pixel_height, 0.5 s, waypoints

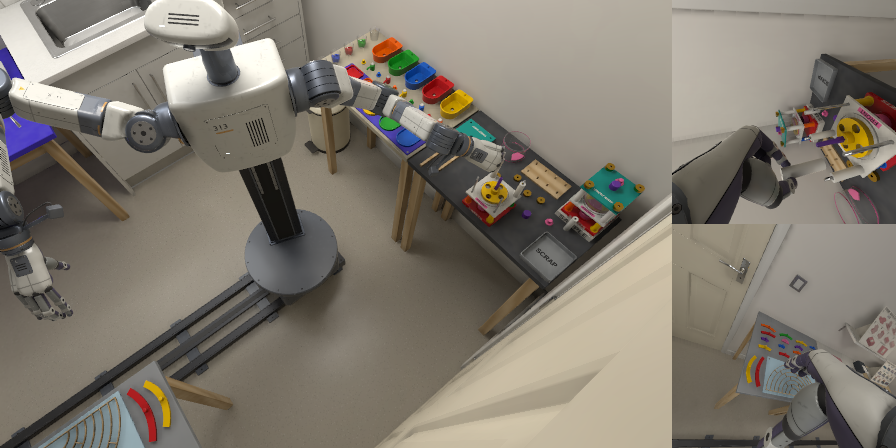R -673 872 312, 0 100 0, 30 0 -95, 96, tips 15 -12 123, 21 106 124, 4 106 125, -13 107 122, -28 104 102. L 422 1037 758, 61 59 52, -67 4 75, 5, tips 16 -31 124, 16 -58 126, 7 -45 62, -10 -43 56, -22 -41 51. Base. Camera 1276, -5 88 47, 100 6 0

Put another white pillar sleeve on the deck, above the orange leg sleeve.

R064288404 L483163236500499501495t501489497i502511496m500500500r500501500l501501501 B500500500
